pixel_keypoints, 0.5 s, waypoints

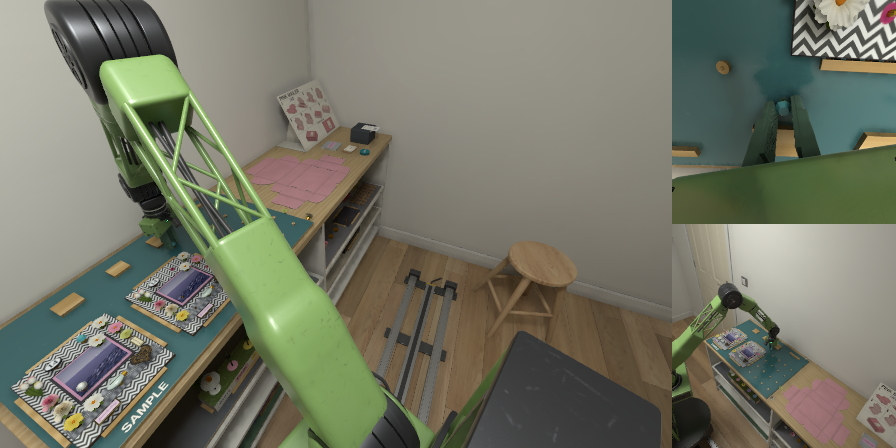R -538 74 953, 0 78 63, -14 62 -77, 19. Base. Camera 671, 0 -78 -63

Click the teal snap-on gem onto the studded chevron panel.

R318484440335525442332535448 B500500500
